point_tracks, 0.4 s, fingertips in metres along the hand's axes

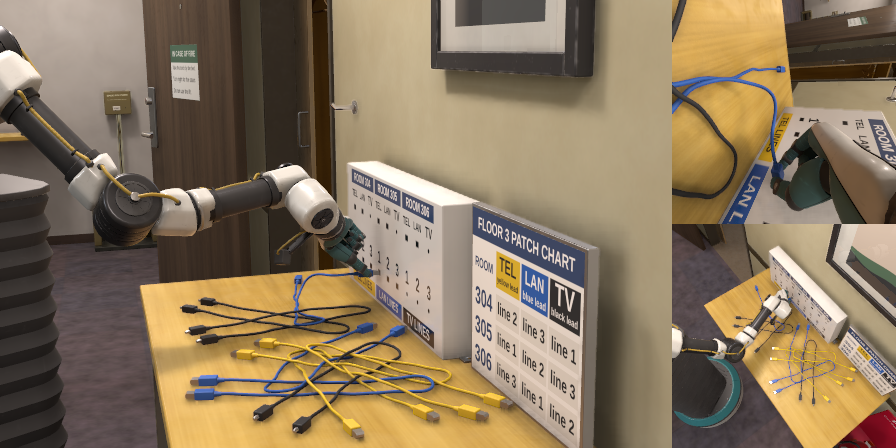R 52 87 1761, 69 64 34, -30 -17 94, 3, tips 16 33 124, 16 58 125, 7 45 62, -10 43 56, -22 42 51. Base. Camera 496, -2 -98 -19
0: (318.3, 228.9, 1.720)
1: (364.3, 270.2, 1.750)
2: (360.2, 267.5, 1.772)
3 thumb: (0.016, 0.033, 0.124)
4 index: (0.016, 0.058, 0.125)
5 middle: (0.007, 0.045, 0.062)
6 ring: (-0.010, 0.043, 0.056)
7 little: (-0.022, 0.042, 0.051)
base: (0.000, 0.000, 0.000)

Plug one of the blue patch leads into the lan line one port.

0: (322.3, 228.9, 1.721)
1: (367.8, 270.0, 1.753)
2: (364.2, 267.7, 1.772)
3 thumb: (0.017, 0.044, 0.120)
4 index: (0.017, 0.047, 0.121)
7 little: (-0.021, 0.041, 0.052)
